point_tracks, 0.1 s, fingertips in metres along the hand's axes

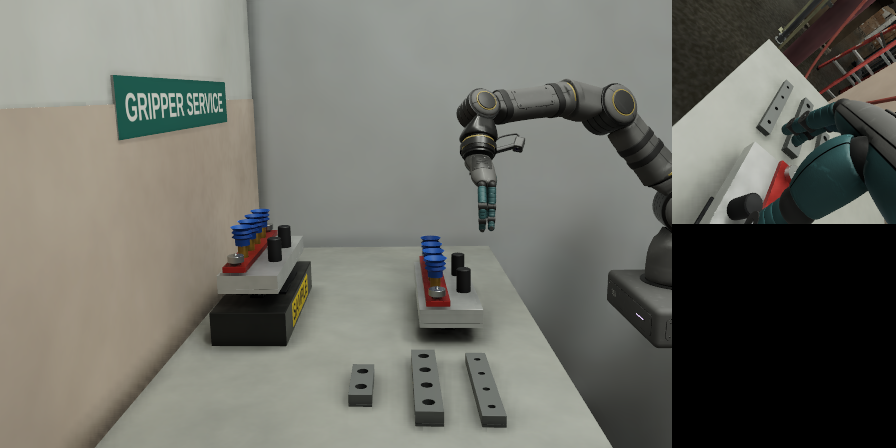R 264 -8 1141, 3 98 20, -18 20 -96, 81, tips 12 -10 103, 20 89 104, 5 89 105. Base. Camera 413, -3 -98 -20
0: (485.8, 150.5, 1.117)
1: (483.3, 213.3, 1.190)
2: (485.9, 224.2, 1.093)
3 thumb: (0.012, -0.010, 0.103)
4 index: (0.020, 0.089, 0.104)
5 middle: (0.005, 0.089, 0.105)
base: (0.000, 0.000, 0.000)

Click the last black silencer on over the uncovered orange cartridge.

0: (503.7, 137.1, 1.120)
1: (500.3, 200.6, 1.192)
2: (504.5, 210.4, 1.095)
3 thumb: (0.013, -0.010, 0.104)
4 index: (0.020, 0.088, 0.105)
